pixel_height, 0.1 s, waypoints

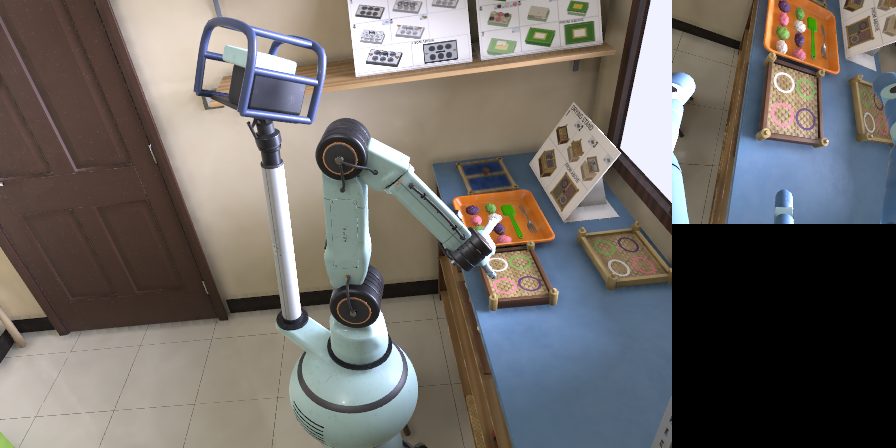R 252 881 1053, 25 61 75, 95 -3 -30, 142, tips 0 -82 147, 71 41 147, -71 41 147. Base. Camera 1181, -8 58 81, 99 14 0

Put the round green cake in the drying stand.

R476246300500500500500 B534490522
